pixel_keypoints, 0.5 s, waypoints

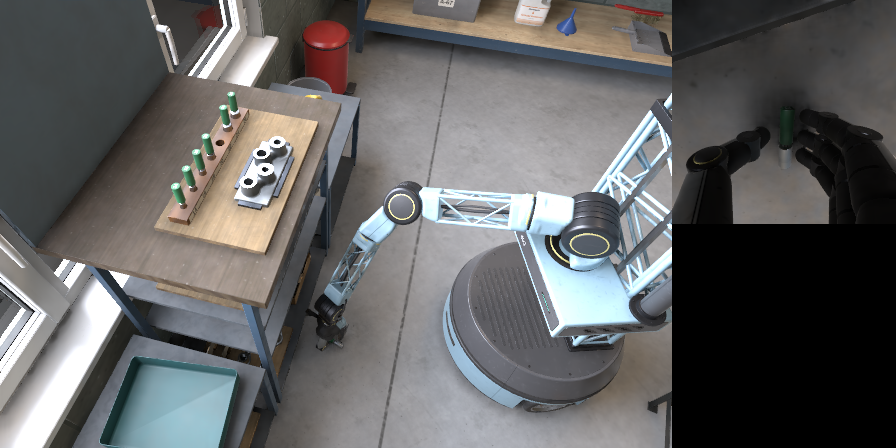R -24 447 1822, -1 58 81, 55 -68 49, 36, tips 0 -31 176, 30 29 178, 0 28 178, -30 28 178. Base. Camera 1771, 2 -59 -81

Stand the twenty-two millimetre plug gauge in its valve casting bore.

R493652505488680503498660506t500499500i500500500m500500500r500500500 B500500500
